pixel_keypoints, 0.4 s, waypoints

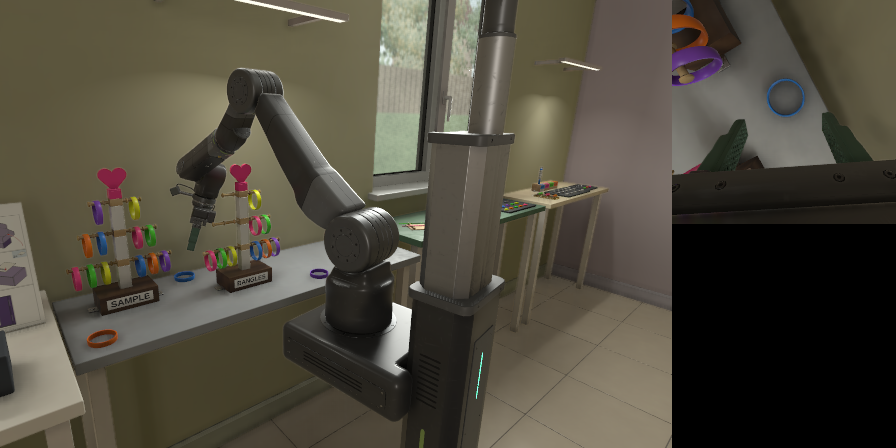R -448 58 1258, -31 94 14, -29 -23 93, 76. Base. Camera 522, 3 -96 -27

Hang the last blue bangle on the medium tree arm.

R354507500345569506351552507 B500500500
